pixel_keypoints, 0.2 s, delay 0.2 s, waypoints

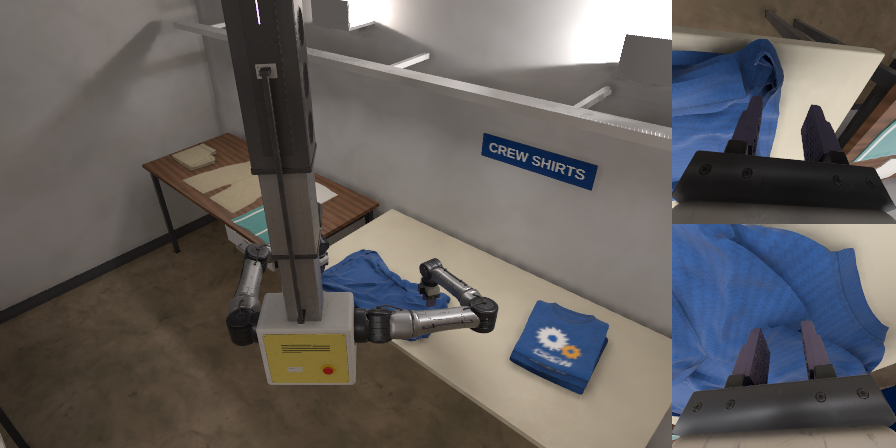R 397 326 2098, 5 83 56, 19 54 -82, 36. L -91 209 2334, -9 71 70, -65 -57 50, 44. Base. Camera 1529, -7 -83 -55

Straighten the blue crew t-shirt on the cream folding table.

R594582497589608497596620498 L482539500476558500484570500 B500500500
